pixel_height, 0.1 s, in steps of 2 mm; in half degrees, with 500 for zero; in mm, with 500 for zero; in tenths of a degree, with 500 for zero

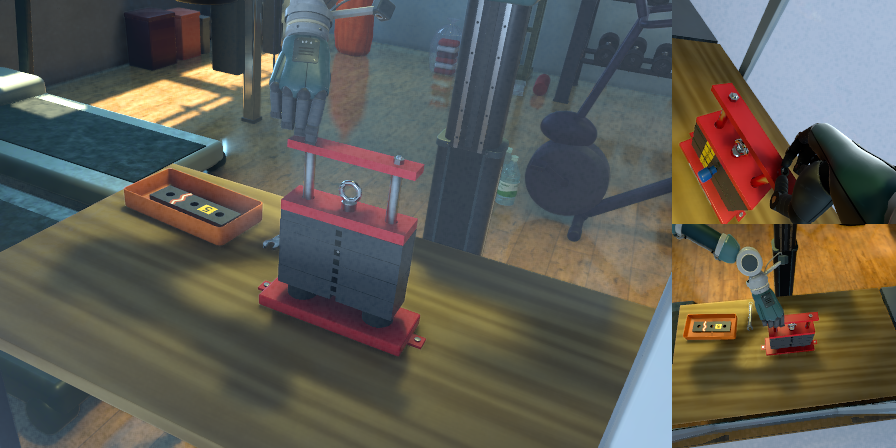R -12 319 789, -1 100 0, -2 0 -100, 5, tips 17 31 106, 18 58 108, 6 43 74, -10 40 66, -22 39 59. Base. Camera 1395, 4 49 87, 100 -7 0

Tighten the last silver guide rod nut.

R309140538500507500495t501506497i501495496m500500497r500500497l501501497 B500500500
